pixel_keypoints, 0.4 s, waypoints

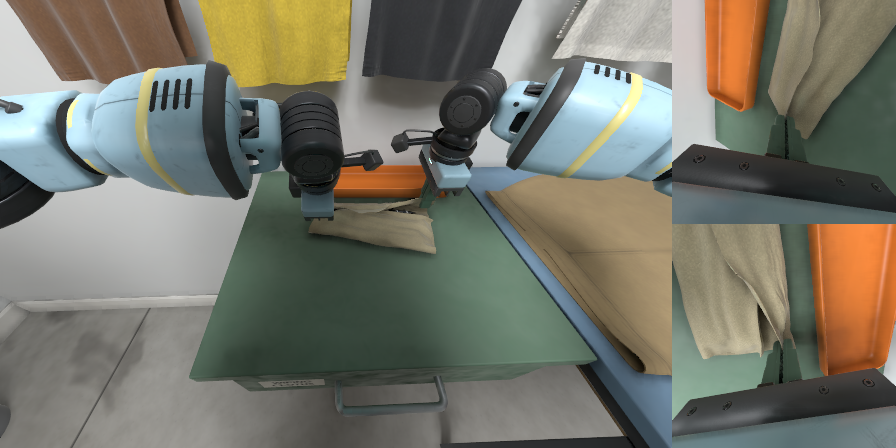R 193 -50 487, 0 59 81, -3 -81 59, 2. L -28 -37 452, 0 29 96, 2 96 -29, 2. Base. Head 0 45. Camera 1149, 0 -71 -71

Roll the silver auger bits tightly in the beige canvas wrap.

R617377411593457438591449431 L478400464484462469484452467 E500499
